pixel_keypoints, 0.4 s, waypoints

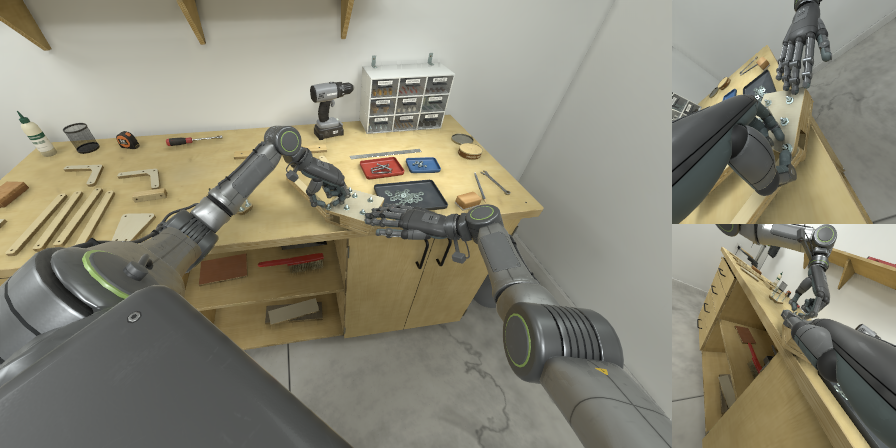R 176 60 847, -33 52 79, -80 -60 6, 27, tips 66 123 89, 30 164 123, 4 173 131, -20 166 123, -47 145 104. L -22 -54 889, -1 72 70, -98 12 -15, 9, tips 21 -37 128, 21 -75 130, 8 -52 86, -12 -48 76, -26 -47 70. Camera 1545, 0 -72 -70

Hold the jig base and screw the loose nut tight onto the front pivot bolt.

R581498504564536503555526503t500500500i500501499m503489508r500500500l500500500 L491424500487477491495467510t500501500i500500500m500500502r500500503l500500500
